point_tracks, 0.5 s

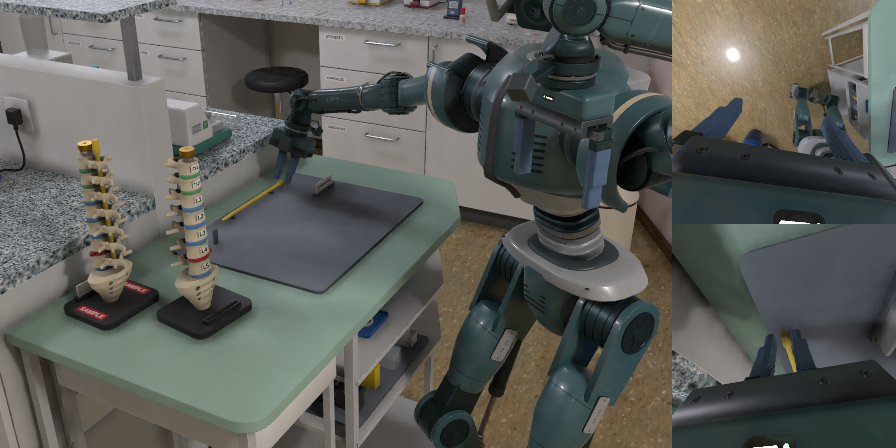R -140 -125 2092, -29 91 29, 86 38 -35, 23. L 265 -53 954, 2 90 44, -46 -38 80, 110. Base. Camera 1639, -2 -90 -44
0: (294.3, 132.8, 2.057)
1: (275.3, 172.8, 2.100)
2: (288.8, 178.6, 2.085)
10: (565.1, 82.1, 0.902)
11: (519.8, 161.9, 1.007)
12: (593.4, 198.3, 0.902)
base: (0.000, 0.000, 0.000)

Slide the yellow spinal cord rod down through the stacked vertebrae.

0: (294.0, 135.0, 2.059)
1: (275.1, 174.9, 2.102)
2: (288.5, 180.7, 2.087)
10: (565.2, 82.0, 0.901)
11: (519.9, 161.8, 1.006)
12: (593.5, 198.3, 0.902)
